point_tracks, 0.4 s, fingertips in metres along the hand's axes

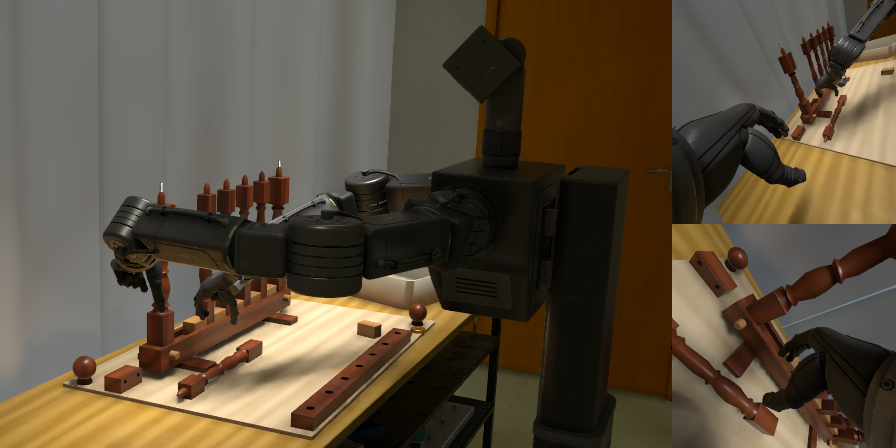R -237 187 1813, 4 87 49, -92 -16 35, 54, tips 12 6 104, 20 72 105, 5 73 105, -9 34 54, -18 33 49. L -283 109 1394, 13 84 52, 45 42 -79, 54, tips 13 -6 105, 20 -72 106, 5 -72 105, -8 -34 55, -18 -33 50. Base. Camera 658, 4 -98 -19
0: (211.3, 265.2, 1.754)
1: (233.8, 319.0, 1.800)
2: (201.6, 311.9, 1.826)
3 thumb: (0.012, 0.006, 0.104)
4 index: (0.020, 0.072, 0.105)
5 middle: (0.005, 0.073, 0.105)
6 ring: (-0.009, 0.034, 0.054)
7 little: (-0.018, 0.033, 0.049)
10: (134.0, 228.7, 1.332)
11: (160.2, 305.1, 1.365)
12: (146.3, 282.2, 1.424)
13 thumb: (0.013, -0.006, 0.105)
14 index: (0.020, -0.072, 0.106)
15 middle: (0.005, -0.072, 0.105)
16 ring: (-0.008, -0.034, 0.055)
17 little: (-0.018, -0.033, 0.050)
base: (0.000, 0.000, 0.000)

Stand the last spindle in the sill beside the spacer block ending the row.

0: (195.5, 279.5, 1.679)
1: (214.4, 342.1, 1.698)
2: (180.4, 335.9, 1.725)
6 ring: (-0.009, 0.033, 0.056)
7 little: (-0.017, 0.033, 0.049)
10: (133.7, 228.9, 1.332)
11: (159.9, 305.4, 1.365)
12: (145.9, 282.4, 1.424)
17 little: (-0.017, -0.033, 0.050)
